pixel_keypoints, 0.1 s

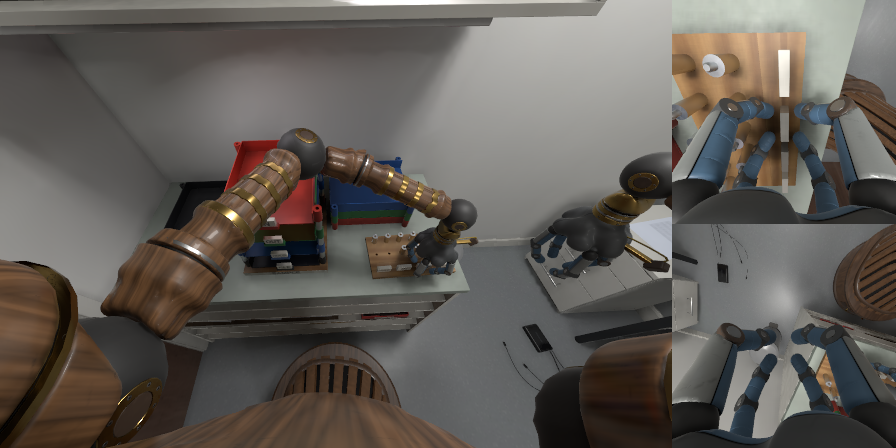R 594 102 607, 9 66 74, -89 -28 36, 38, tips 0 -29 179, 28 0 179, 0 29 179, -29 0 179. L 312 145 797, 1 59 81, 76 53 -39, 48, tips 0 34 179, 33 0 179, 0 -33 179, -34 0 179. Base. Head 5 54. Camera 765, 0 -59 -81

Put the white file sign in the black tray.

R749513500732561497701548502i500500500m500500500r500501500 L598534499594566502579552497t500497500i498500500m500503500r503500500 B500500500
